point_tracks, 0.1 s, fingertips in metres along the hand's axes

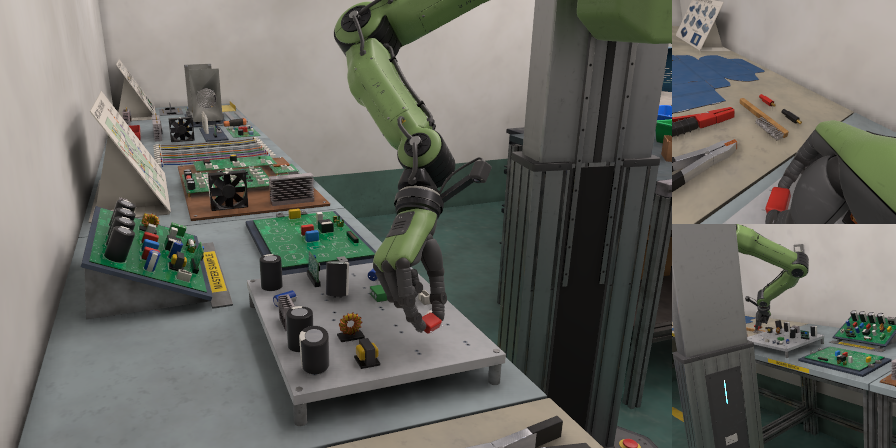R 116 118 761, 27 96 3, -70 22 -68, 13, tips 15 26 124, 15 64 125, 7 44 63, -10 42 56. Base. Camera 414, -2 -94 -33
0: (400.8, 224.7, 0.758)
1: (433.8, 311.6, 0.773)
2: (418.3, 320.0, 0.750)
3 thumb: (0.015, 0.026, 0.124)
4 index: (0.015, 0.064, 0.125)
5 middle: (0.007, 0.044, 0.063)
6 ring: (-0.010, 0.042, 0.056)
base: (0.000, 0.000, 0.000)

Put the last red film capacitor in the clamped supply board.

0: (403.6, 219.0, 0.765)
1: (426.3, 307.8, 0.780)
2: (416.3, 312.3, 0.767)
3 thumb: (0.016, 0.034, 0.122)
4 index: (0.016, 0.055, 0.123)
